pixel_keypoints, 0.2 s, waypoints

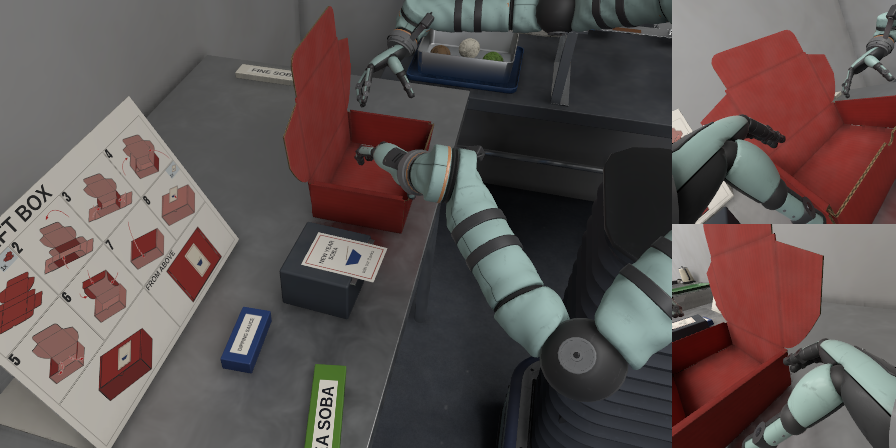R 104 -261 1293, 15 97 -17, -99 14 -6, 81, tips 12 -11 103, 18 88 105, 3 89 106. L 85 -80 1035, -2 31 95, 75 63 -20, 81, tips 13 10 103, 18 -86 105, 3 -90 105. Base. Camera 1556, -1 -75 -67

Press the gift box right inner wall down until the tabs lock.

R536235510568306498519317507t500500501i500501500m500499499 L563387504578454509529404501t500500500i500497498m500500500 B500500500
